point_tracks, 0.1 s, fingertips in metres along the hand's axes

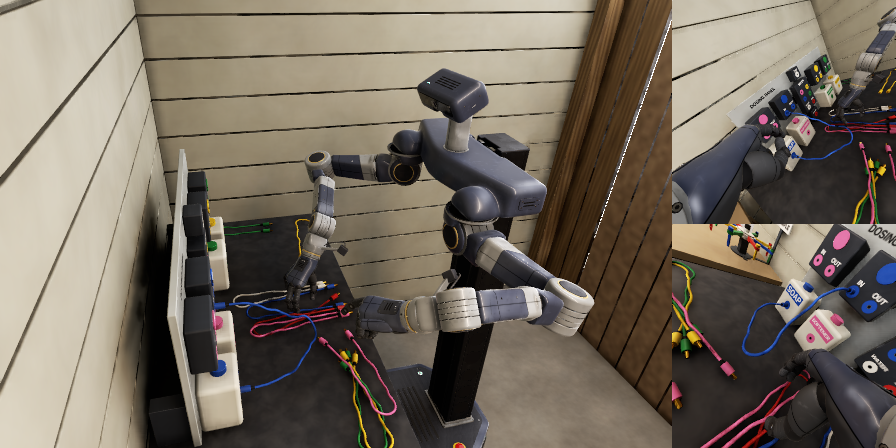R -96 235 1418, 2 89 45, -62 37 -70, 59, tips 15 10 125, 23 84 126, 6 84 125, -10 40 66, -21 39 60. L 67 220 968, -22 67 71, 87 47 -16, 0, tips 32 -78 94, 29 -110 121, 5 -40 64, -10 -38 58, -22 -38 54. Base. Camera 1014, 2 -86 -51
0: (300.7, 267.2, 1.364)
1: (311.5, 294.9, 1.446)
2: (294.0, 307.6, 1.391)
3 thumb: (0.015, 0.010, 0.125)
4 index: (0.023, 0.084, 0.126)
5 middle: (0.006, 0.084, 0.125)
6 ring: (-0.010, 0.040, 0.066)
7 little: (-0.021, 0.039, 0.060)
10: (385.1, 298.0, 0.883)
11: (371.8, 332.8, 0.966)
12: (363.2, 327.9, 0.970)
13 thumb: (0.032, -0.078, 0.094)
14 index: (0.029, -0.110, 0.121)
15 middle: (0.005, -0.040, 0.064)
16 ring: (-0.010, -0.038, 0.058)
17 little: (-0.022, -0.038, 0.054)
base: (0.000, 0.000, 0.000)

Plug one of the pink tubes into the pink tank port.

0: (309.3, 266.4, 1.375)
1: (318.0, 294.4, 1.454)
2: (306.5, 306.3, 1.402)
3 thumb: (0.015, 0.017, 0.125)
4 index: (0.023, 0.075, 0.126)
5 middle: (0.006, 0.077, 0.125)
6 ring: (-0.010, 0.039, 0.066)
10: (385.0, 298.0, 0.883)
11: (371.8, 332.9, 0.966)
12: (363.2, 328.0, 0.970)
16 ring: (-0.010, -0.037, 0.059)
